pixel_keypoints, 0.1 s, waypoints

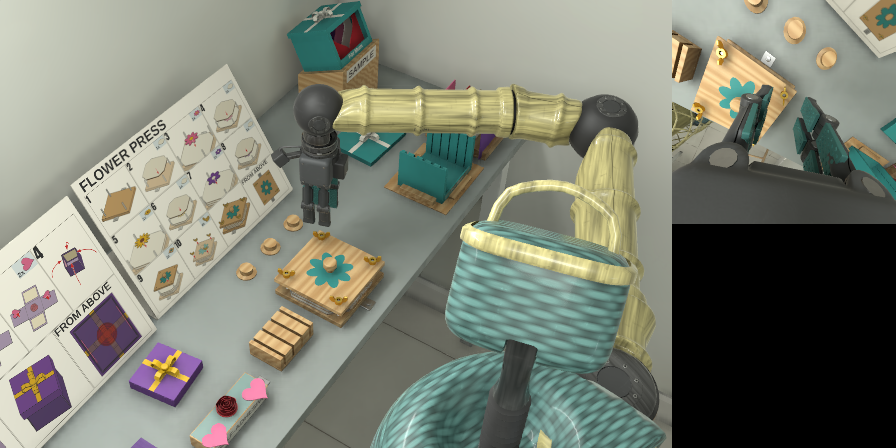R -28 -32 1716, 0 70 72, 27 -69 67, 40. Base. Camera 2143, 0 -69 -72

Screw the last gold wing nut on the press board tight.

R483392493479480493488448493 B500500500
